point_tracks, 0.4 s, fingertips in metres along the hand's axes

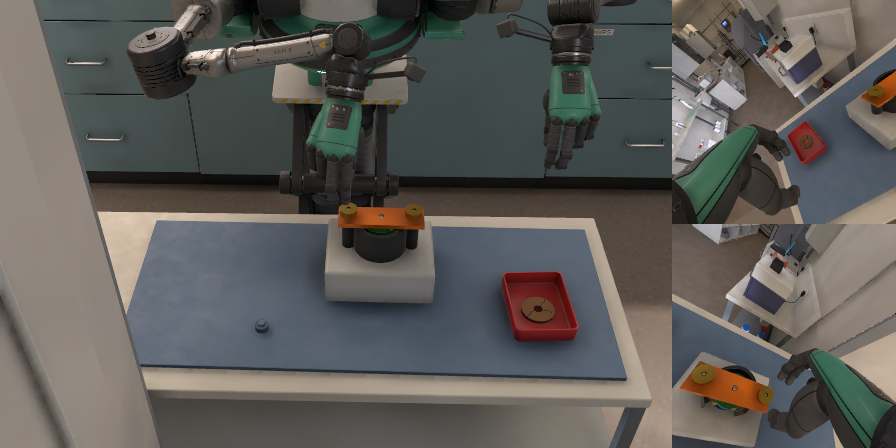R 14 -61 1248, 0 74 67, -26 65 -72, 42, tips 15 18 124, 24 75 125, 7 76 125, -10 40 65, -22 40 59. L 347 -118 1265, 0 74 67, 4 -67 74, 43, tips 15 -18 124, 24 -75 125, 7 -76 125, -10 -40 66, -22 -39 59. Base. Camera 1808, -1 -75 -67
0: (344.1, 121.7, 1.168)
1: (348.7, 172.6, 1.271)
2: (338.9, 196.6, 1.226)
3 thumb: (0.015, 0.018, 0.124)
4 index: (0.024, 0.075, 0.125)
5 middle: (0.007, 0.076, 0.125)
6 ring: (-0.010, 0.040, 0.065)
7 little: (-0.022, 0.040, 0.059)
10: (565.1, 85.5, 1.185)
11: (547.5, 138.2, 1.288)
12: (553.7, 161.5, 1.242)
13 thumb: (0.015, -0.018, 0.124)
14 index: (0.024, -0.075, 0.125)
15 middle: (0.007, -0.076, 0.125)
16 ring: (-0.010, -0.040, 0.066)
17 little: (-0.022, -0.039, 0.059)
base: (0.000, 0.000, 0.000)

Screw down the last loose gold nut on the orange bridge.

0: (300.0, 90.9, 1.184)
1: (305.3, 143.2, 1.287)
2: (298.5, 166.4, 1.242)
3 thumb: (0.014, 0.017, 0.124)
7 little: (-0.021, 0.039, 0.060)
10: (565.0, 84.9, 1.185)
11: (547.4, 137.7, 1.288)
12: (553.6, 161.0, 1.242)
16 ring: (-0.010, -0.040, 0.065)
